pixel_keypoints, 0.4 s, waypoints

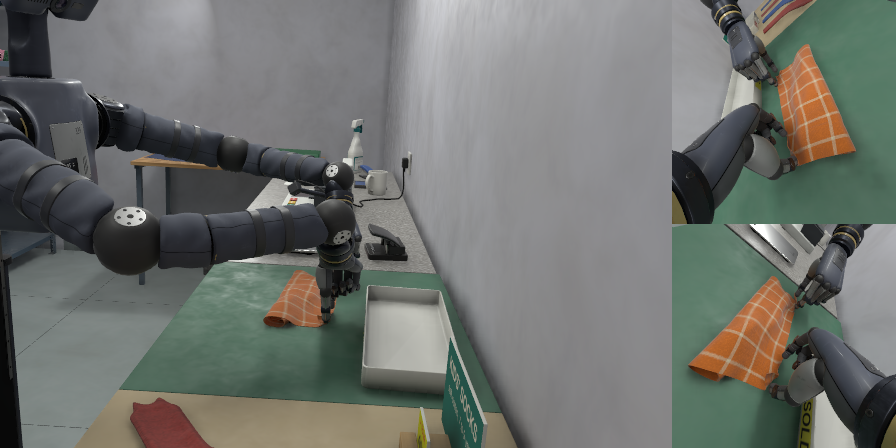R -13 157 1093, -5 96 26, 14 -25 96, 29, tips 15 16 124, 15 77 125, 6 43 72, -10 40 66, -21 39 59. L -6 105 1290, -5 98 21, -12 -21 97, 22, tips 15 -21 124, 15 -72 125, 6 -43 74, -10 -40 66, -22 -40 58. Base. Camera 435, 5 -97 -23

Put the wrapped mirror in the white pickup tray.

R490503507483600510492590502t500505500i500496500m500501502r500500500l500500501 L494452518t500500500i500501500m500500500r500500500l501501501 B500500500
